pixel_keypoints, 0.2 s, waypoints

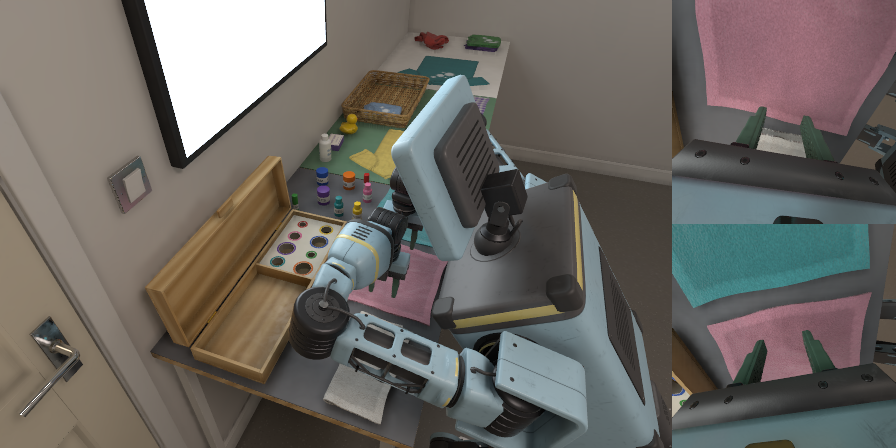R 186 51 1248, 2 77 63, 93 21 -29, 51. L 118 164 1114, 2 77 64, 94 21 -28, 48. Base. Camera 899, -2 -77 -64

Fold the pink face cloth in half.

R571474507554519507579528508 L551542508561598509535588508
